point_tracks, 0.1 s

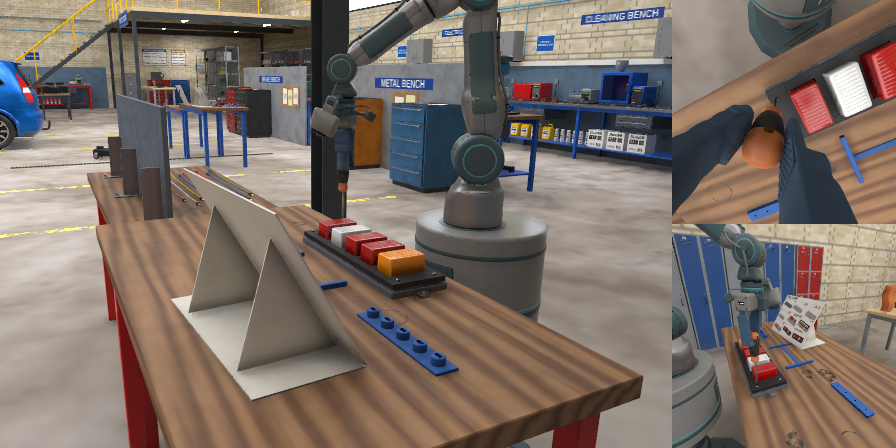R 20 -155 1503, 2 96 27, -29 26 -92, 31. Base. Camera 1301, 1 -97 -25
0: (342.1, 119.1, 1.472)
1: (345.3, 163.3, 1.527)
2: (340.0, 166.4, 1.480)
base: (0.000, 0.000, 0.000)

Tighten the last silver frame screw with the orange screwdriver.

0: (340.0, 119.8, 1.475)
1: (344.8, 164.4, 1.523)
2: (336.0, 166.5, 1.490)
